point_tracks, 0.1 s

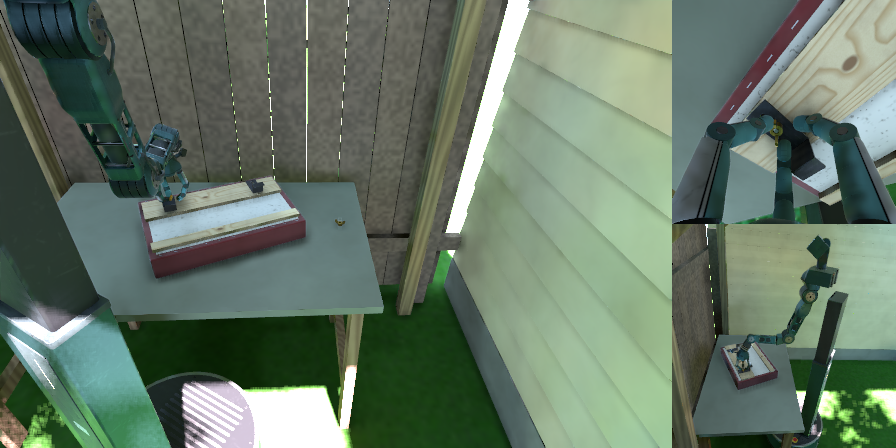R -537 -89 1273, -5 81 58, 64 47 -61, 28, tips 0 -23 152, 19 11 152, -19 11 153. Base. Camera 819, 5 -80 -59
0: (162.9, 162.5, 1.203)
1: (167.7, 192.7, 1.287)
2: (173.3, 198.9, 1.258)
3: (0.000, -0.023, 0.152)
4: (0.019, 0.011, 0.152)
5: (-0.019, 0.011, 0.153)
base: (0.000, 0.000, 0.000)

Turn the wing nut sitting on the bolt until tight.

0: (162.2, 162.8, 1.200)
1: (168.9, 192.2, 1.288)
2: (171.4, 199.5, 1.254)
3: (0.000, -0.021, 0.152)
5: (-0.021, 0.012, 0.153)
